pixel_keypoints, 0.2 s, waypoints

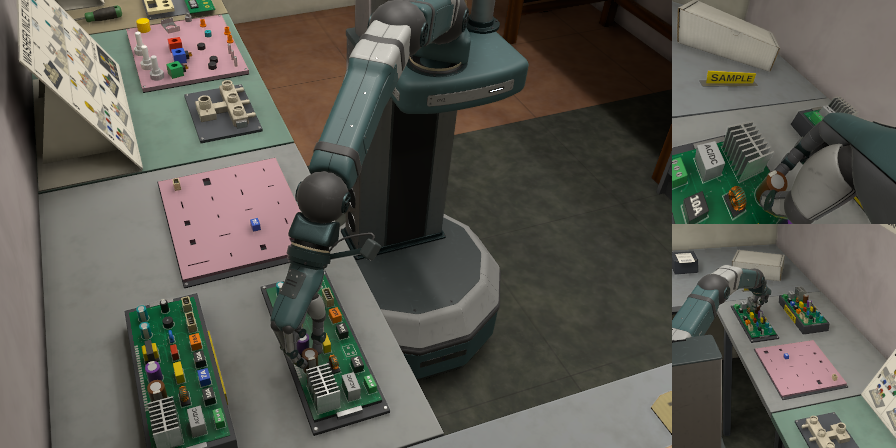R -41 195 1067, 19 84 50, -65 49 -58, 9, tips 16 29 124, 16 62 125, 7 45 63. Base. Camera 909, 0 -74 -67

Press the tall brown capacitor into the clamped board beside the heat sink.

R455607510477695507468707512t503528489i505473488m500500500 B500500500
